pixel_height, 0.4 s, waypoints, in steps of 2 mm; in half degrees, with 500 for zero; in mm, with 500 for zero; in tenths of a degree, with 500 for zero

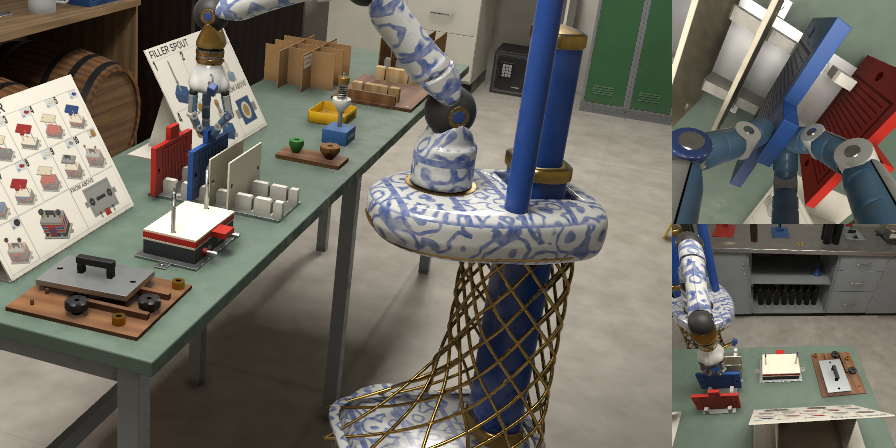R -226 631 2025, 0 100 1, -95 -1 32, 5, tips 0 -16 146, 3 5 145, -7 5 143. Base. Camera 1635, 3 38 93, 100 -8 0

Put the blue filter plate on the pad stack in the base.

R208097539503500509526t500529481i469479467m528482473
